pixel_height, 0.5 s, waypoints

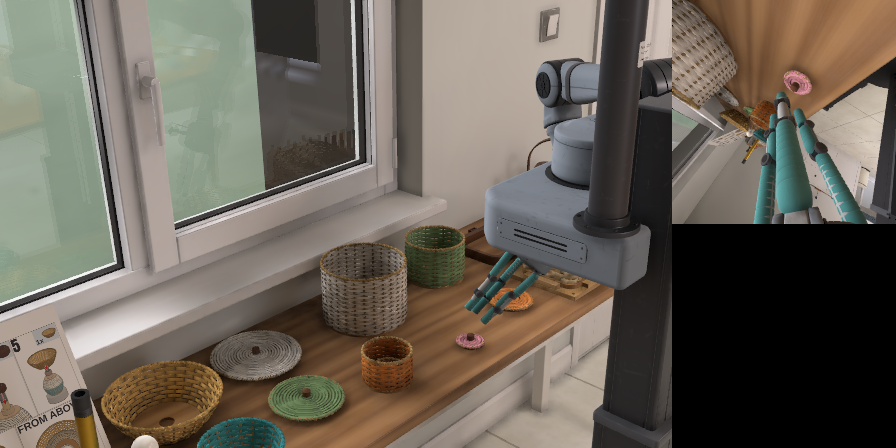R 259 847 1515, -68 72 -16, 68 69 22, 32. Base. Camera 929, -2 39 92, 100 4 0

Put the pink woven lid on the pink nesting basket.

R480318060494504503500
